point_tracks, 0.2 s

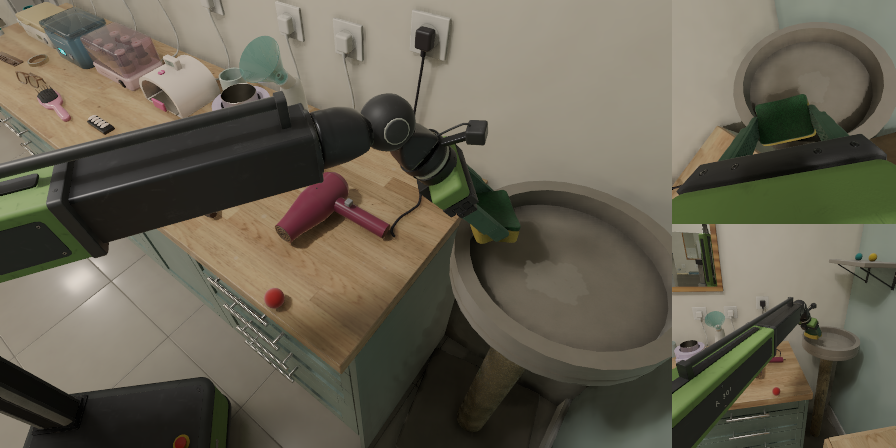R 252 -20 666, 73 43 53, 1 77 -64, 79. Camera 1538, -8 -64 -76
0: (446.8, 174.0, 0.603)
1: (482.3, 189.0, 0.698)
2: (497.8, 234.4, 0.634)

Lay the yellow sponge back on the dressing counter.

0: (402.2, 166.5, 0.621)
1: (448.6, 188.0, 0.706)
2: (449.3, 232.1, 0.645)
